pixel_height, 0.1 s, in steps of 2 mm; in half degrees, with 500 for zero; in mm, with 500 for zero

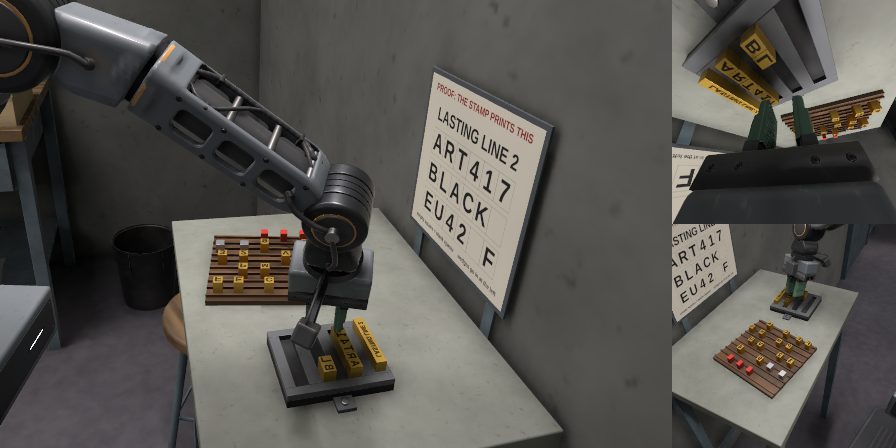R 22 437 604, -1 95 31, -100 -3 6, 23. Camera 1369, 4 45 89, 100 -8 0

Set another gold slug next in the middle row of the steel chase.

R325304466496520500500
